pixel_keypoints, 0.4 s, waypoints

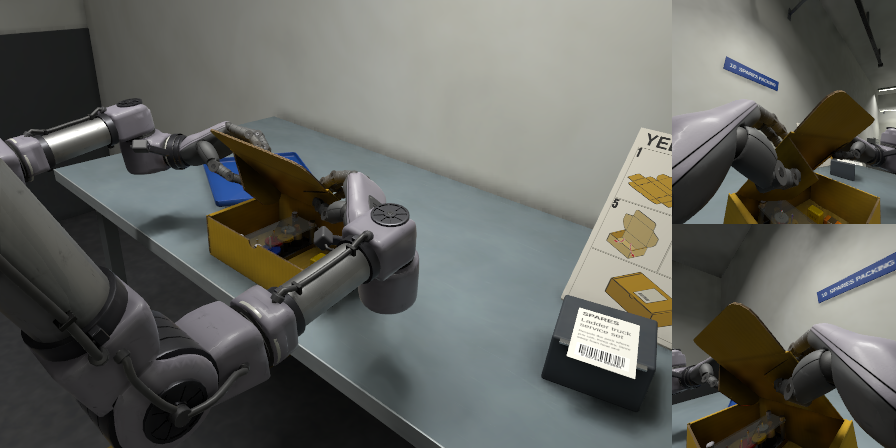R -24 -41 844, -60 -4 80, 39 -89 25, 4, tips 15 39 123, 21 58 125, 5 58 124, -12 58 121, -30 57 109. L -147 -100 939, 74 60 -30, -64 77 -5, 41, tips 15 -18 125, 23 -74 126, 5 -74 126, -13 -74 122, -34 -75 110. Base. Camera 1317, 4 -88 -47

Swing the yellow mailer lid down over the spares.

R533460504481469503485453502t504524489i499483493m500492496r500497499l499501500 L347332517382404518403368518t500497499i500500500m500500499r500501500l500500500 B500500500
